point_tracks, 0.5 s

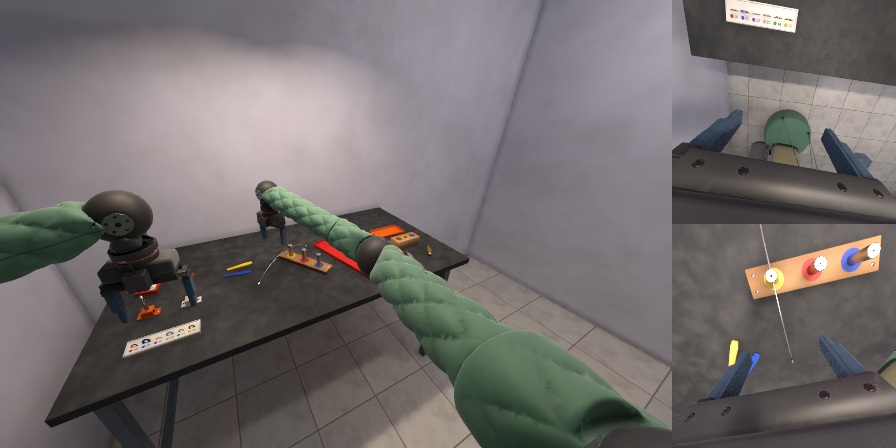R -265 63 974, 0 90 44, 89 20 -41, 93. L -369 174 480, -1 90 44, 93 -16 33, 110. Camera 647, 1 -90 -44
0: (269.2, 212.0, 0.922)
1: (262.7, 234.9, 0.998)
2: (283.3, 241.0, 0.951)
10: (138.2, 258.4, 0.428)
11: (194.6, 297.7, 0.502)
12: (121.1, 314.8, 0.459)

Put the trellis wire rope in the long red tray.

0: (280.2, 224.6, 0.995)
1: (278.7, 246.7, 1.058)
2: (287.0, 249.5, 1.037)
10: (138.5, 258.3, 0.428)
11: (194.7, 297.7, 0.502)
12: (121.3, 314.7, 0.459)
